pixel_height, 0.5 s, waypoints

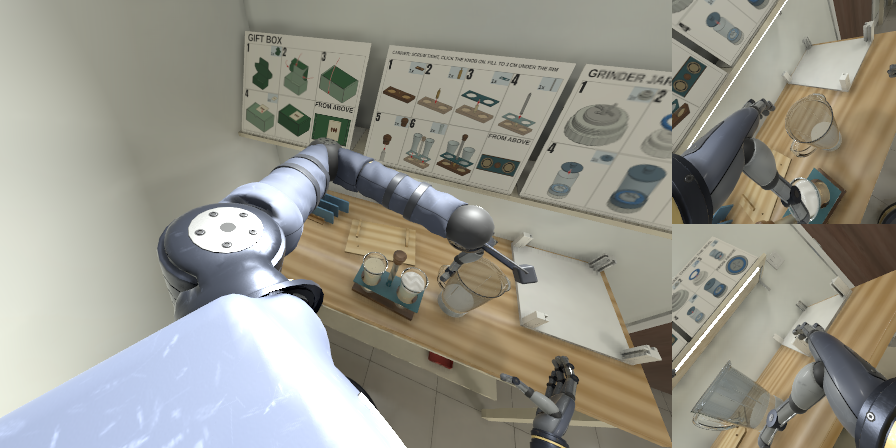R 480 645 96, -21 0 98, 98 -1 21, 96, tips 15 -36 106, 21 130 107, 4 130 108, -13 131 104, -31 125 84. L 314 484 281, 0 100 -1, -83 -1 -56, 96, tips 15 36 106, 21 -130 107, 4 -131 108, -12 -131 105, -31 -124 85. Base. Head 55 50. Camera 775, 0 76 64, 100 0 0

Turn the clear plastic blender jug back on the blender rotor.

R529361131t500500500i500500500m500500500r500500500l500500499 L488270245501491499500t501500500m500500500r500500499l500499499 B500500500 E499500
